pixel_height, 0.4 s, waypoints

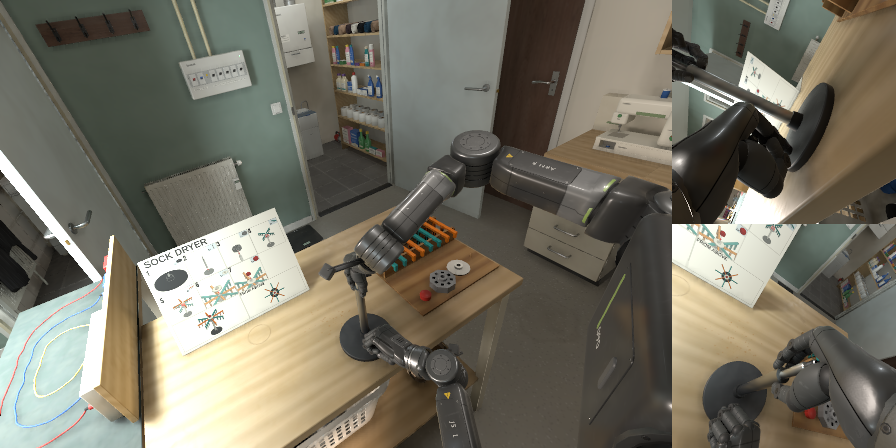R -25 562 533, 0 100 0, -35 0 94, 15, tips 14 31 124, 24 61 125, 6 61 124, -10 40 58, -21 40 52. L -15 738 479, -64 74 19, 37 52 -77, 0, tips 21 -44 80, 17 -51 125, 6 -43 75, -10 -40 66, -22 -38 60. Base. Camera 758, -8 56 82, 99 15 0

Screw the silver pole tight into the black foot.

R358287198500426500506t499496500i501504500m500505500r500500500l501499500 L370352012500499499500t499501500i501504498m500500501r500500500l500500500 B500500500
